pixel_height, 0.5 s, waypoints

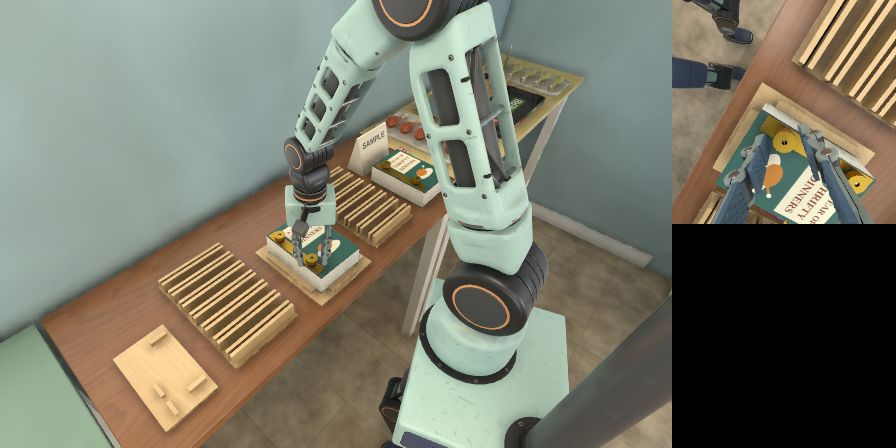R -38 654 578, 0 100 1, -100 0 -9, 40. Base. Camera 744, 2 69 72, 100 -2 0

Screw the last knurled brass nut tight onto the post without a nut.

R311255090500372499500 B500500500
